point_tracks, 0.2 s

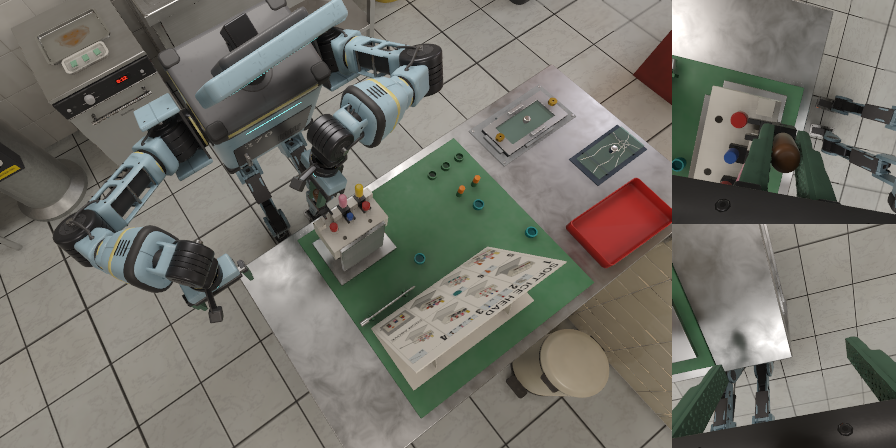R -250 151 930, 6 37 93, -82 54 -16, 110. L -44 -62 974, -16 51 84, -58 -74 34, 20. Base. Camera 1180, -6 -37 -93
0: (206.7, 275.9, 0.819)
1: (249.8, 273.3, 0.941)
2: (200.1, 305.7, 0.919)
10: (323.2, 165.4, 0.873)
11: (311.8, 191.2, 0.981)
12: (321.2, 203.2, 0.967)
base: (0.000, 0.000, 0.000)

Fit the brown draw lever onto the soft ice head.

0: (206.7, 275.6, 0.819)
1: (249.8, 273.0, 0.940)
2: (200.1, 305.5, 0.919)
10: (324.4, 170.3, 0.891)
11: (314.9, 197.4, 0.996)
12: (319.3, 203.5, 0.989)
